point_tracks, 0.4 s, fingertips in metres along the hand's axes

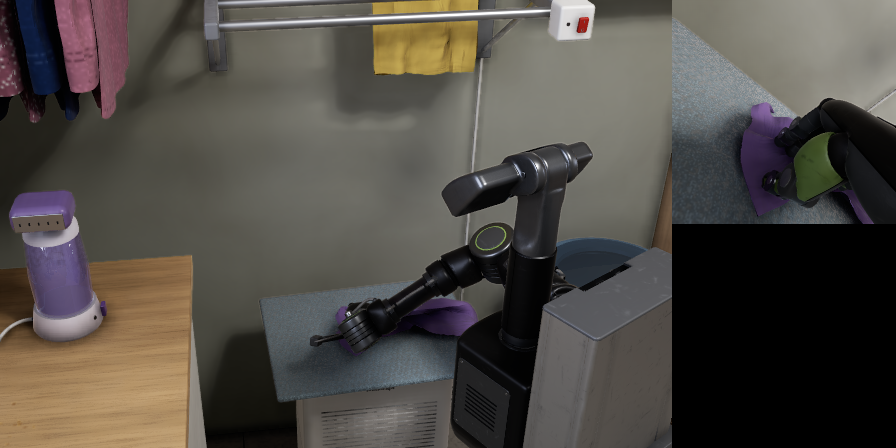R 46 239 1812, 4 63 77, 9 -77 63, 30, tips 16 28 113, 25 73 114, 7 74 115, -12 47 64, -26 44 58. Camera 1149, -1 -87 -50
0: (355.2, 301.7, 1.720)
1: (355.3, 342.4, 1.797)
2: (357.0, 322.8, 1.828)
3 thumb: (0.016, 0.028, 0.113)
4 index: (0.025, 0.073, 0.114)
5 middle: (0.007, 0.074, 0.115)
6 ring: (-0.012, 0.047, 0.064)
7 little: (-0.026, 0.044, 0.058)

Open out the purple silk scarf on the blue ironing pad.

0: (353.5, 306.4, 1.709)
1: (353.7, 348.4, 1.784)
2: (355.4, 325.4, 1.820)
3 thumb: (0.016, 0.020, 0.115)
4 index: (0.025, 0.074, 0.114)
7 little: (-0.026, 0.044, 0.059)
